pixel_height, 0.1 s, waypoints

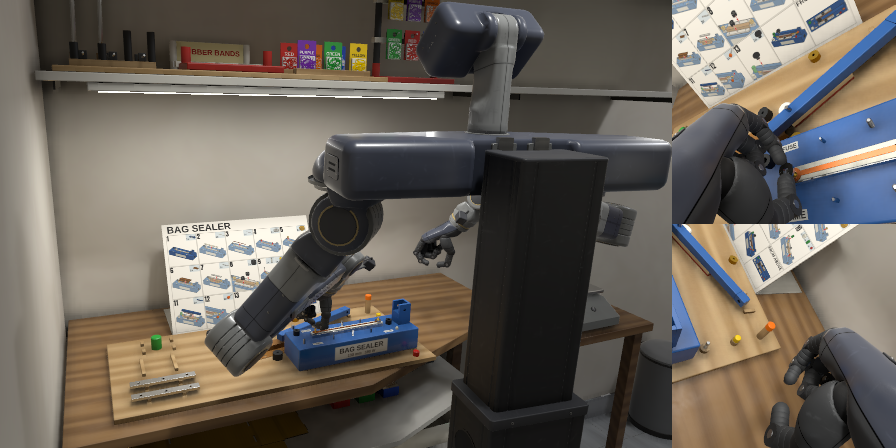R 278 477 1427, 0 100 0, -88 0 47, 10, tips 17 30 107, 18 65 108, 7 44 74, -10 40 66, -22 39 60. L -34 565 1210, 0 100 -1, 65 -1 -76, 3, tips 18 -34 106, 19 -59 108, 6 -45 63, -10 -42 56, -22 -41 51. Base. Camera 657, 1 25 97, 100 -3 0

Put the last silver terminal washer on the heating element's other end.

R432266179500500500501t500499500i500500501m500501499r500500500l500500500 L313329087500500500497t501498499i500504498m500500500r500500500l501501500 B500500500
